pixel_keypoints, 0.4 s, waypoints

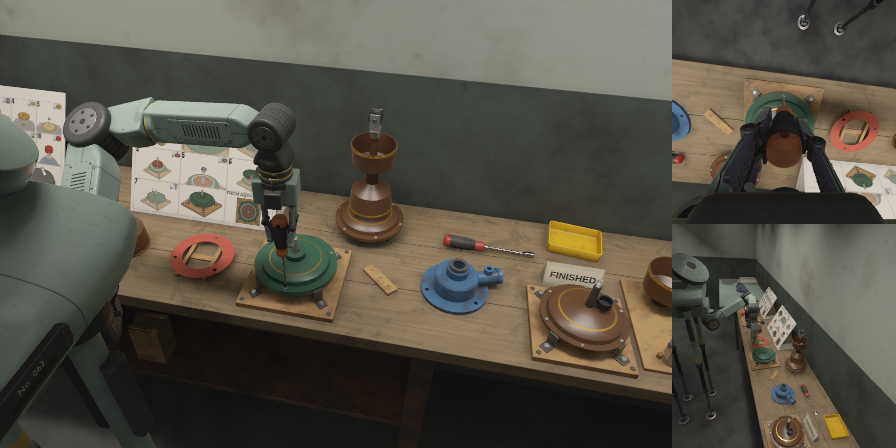R -113 20 1068, -1 76 65, -100 -7 7, 31. Base. Camera 934, 1 -76 -65

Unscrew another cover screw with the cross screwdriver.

R439446500452510510435521491 B500500500
